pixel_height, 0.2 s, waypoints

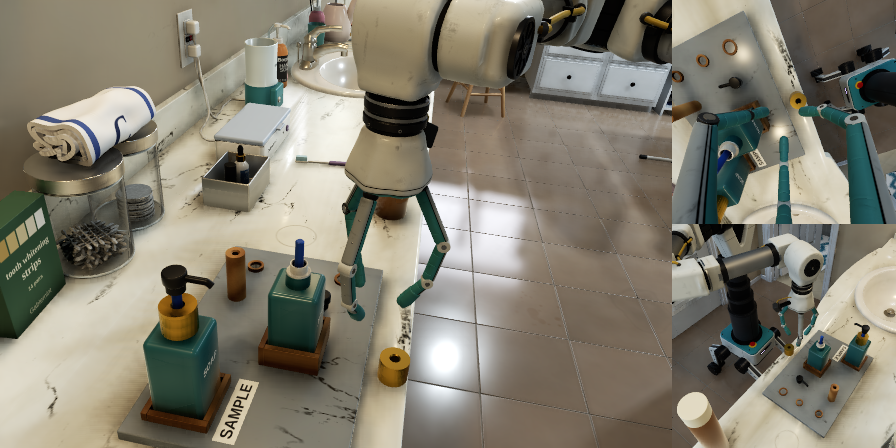R 69 378 470, 1 100 0, 45 -1 -89, 52, tips 0 -32 199, 28 16 199, -28 16 199. Base. Camera 497, 4 52 85, 100 -7 0

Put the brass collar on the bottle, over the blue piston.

R395330072500509501499t500500500i500500500m501500500 B500500500
